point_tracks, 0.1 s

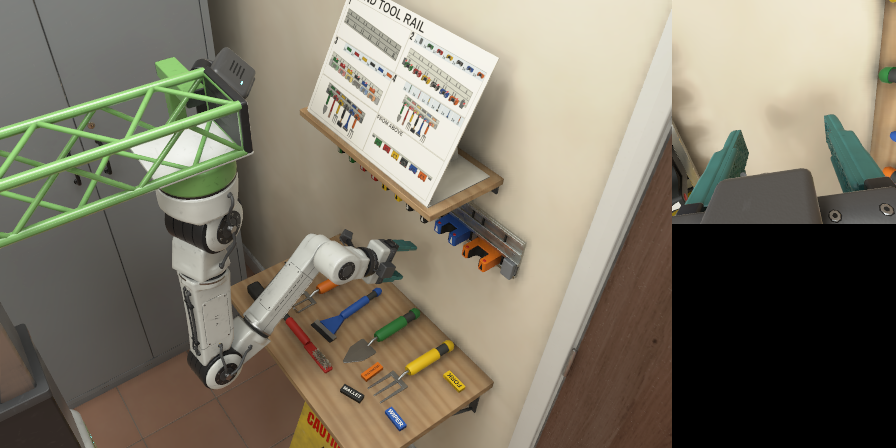R 163 89 1512, 72 1 69, -36 86 36, 74. Base. Camera 1375, 0 -74 -68
0: (368.2, 261.0, 1.429)
1: (409.8, 243.2, 1.495)
2: (394.3, 275.6, 1.529)
base: (0.000, 0.000, 0.000)

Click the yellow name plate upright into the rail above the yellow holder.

0: (379.1, 271.4, 1.424)
1: (421.8, 261.3, 1.493)
2: (397.8, 287.5, 1.531)
